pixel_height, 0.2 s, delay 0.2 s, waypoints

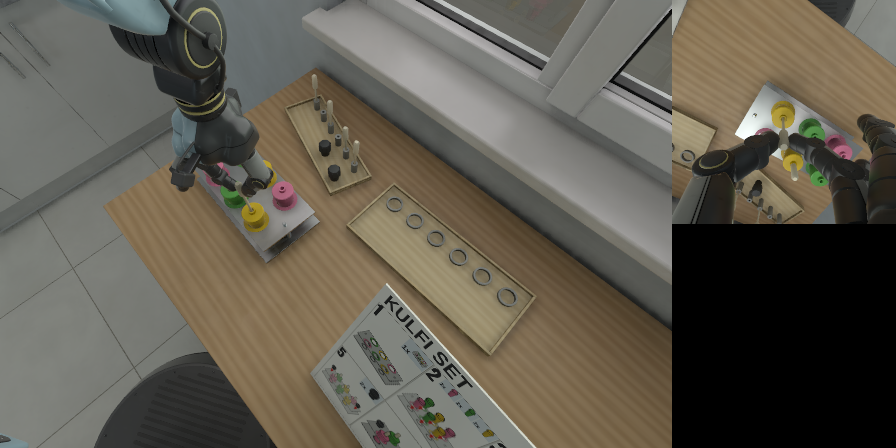R -178 492 321, -3 100 -3, -95 -2 32, 7, tips 0 -17 175, 30 95 176, 0 14 178, -30 103 173. Base. Camera 689, -2 90 44, 100 2 0

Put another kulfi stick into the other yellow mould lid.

R242191170503500497493t500508497i500500500m500487494r500505497 B500500501
